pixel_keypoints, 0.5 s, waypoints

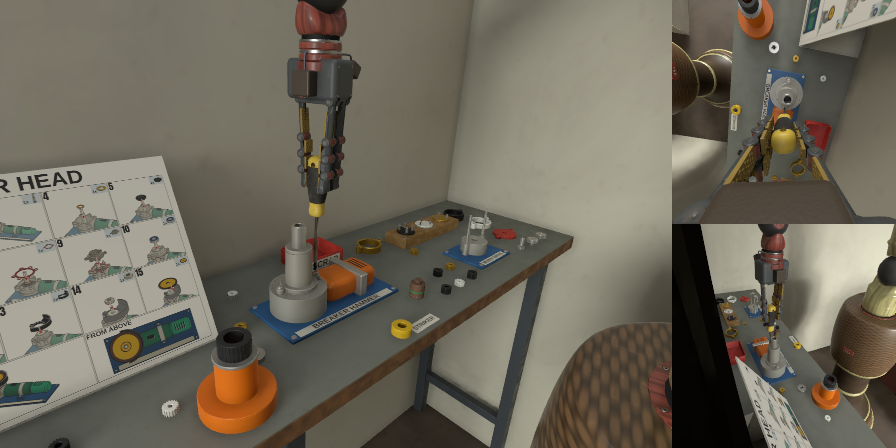R -30 -77 681, -4 93 36, -82 -23 52, 31. Camera 411, 3 -93 -36

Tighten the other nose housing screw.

R483323506493438518470434493
